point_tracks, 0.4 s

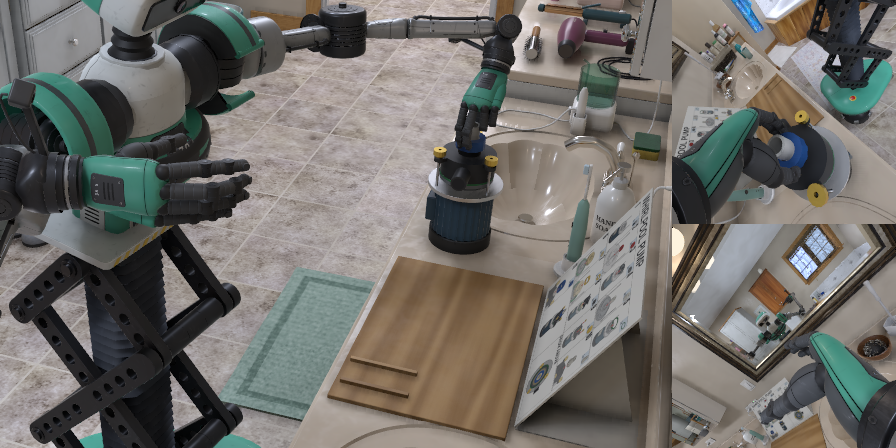R -144 -76 1078, 74 -28 61, 67 34 -65, 96, tips 15 -12 123, 21 106 124, 4 106 125, -13 107 122, -28 104 102. L 273 -177 1945, -3 85 52, 47 -45 76, 52, tips 16 -13 125, 24 -80 125, 6 -81 125, -10 -42 56, -22 -41 51. Base. Camera 1077, 4 -86 -51
0: (111.9, 182.6, 1.004)
1: (176.9, 139.9, 1.115)
2: (237.7, 170.9, 1.040)
3: (0.015, -0.012, 0.123)
4: (0.021, 0.106, 0.124)
5: (0.004, 0.106, 0.125)
6: (-0.013, 0.107, 0.122)
7: (-0.028, 0.104, 0.102)
10: (476.5, 80.1, 1.882)
11: (476.4, 128.6, 1.972)
12: (463.4, 142.2, 1.917)
13: (0.016, -0.013, 0.125)
14: (0.024, -0.080, 0.125)
15: (0.006, -0.081, 0.125)
16: (-0.010, -0.042, 0.056)
17: (-0.022, -0.041, 0.051)
base: (0.000, 0.000, 0.000)

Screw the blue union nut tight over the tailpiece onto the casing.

0: (111.2, 183.2, 1.004)
1: (176.3, 140.4, 1.115)
2: (237.1, 171.4, 1.039)
10: (476.4, 80.1, 1.882)
11: (471.4, 127.4, 1.976)
12: (467.9, 143.3, 1.913)
13: (0.016, -0.011, 0.125)
14: (0.024, -0.081, 0.125)
15: (0.006, -0.082, 0.125)
17: (-0.021, -0.041, 0.051)
